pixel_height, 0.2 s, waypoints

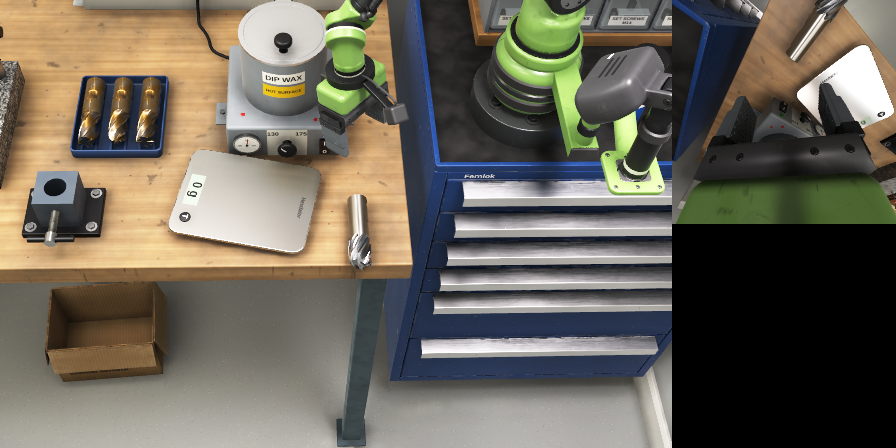R 67 998 841, 14 98 -12, -67 1 -75, 78. Camera 1161, 3 83 56, 100 -4 0

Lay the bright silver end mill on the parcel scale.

R359146145495524496500
